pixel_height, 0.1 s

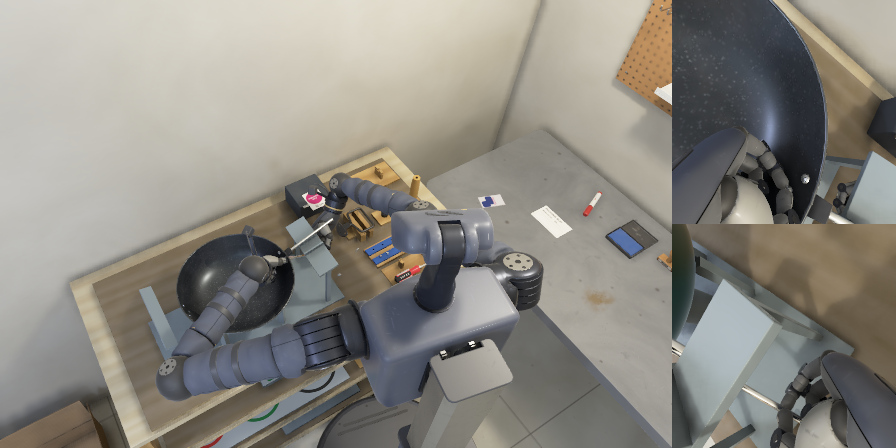R -17 1380 972, 12 39 -91, -66 72 22, 0, tips 18 42 105, 19 56 107, 7 45 63, -11 43 56, -22 42 51. L -129 1313 901, 67 52 53, 70 -68 -22, 0, tips 18 -37 106, 19 -54 108, 7 -44 66, -10 -42 59, -22 -41 53. Base. Camera 1478, 1 78 62, 100 -2 0

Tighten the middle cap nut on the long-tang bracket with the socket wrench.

R320254098500500500500t504522485i509470468r501499500l500500500 L281261165466478476500m500500500r500500500l501500500 B500500500
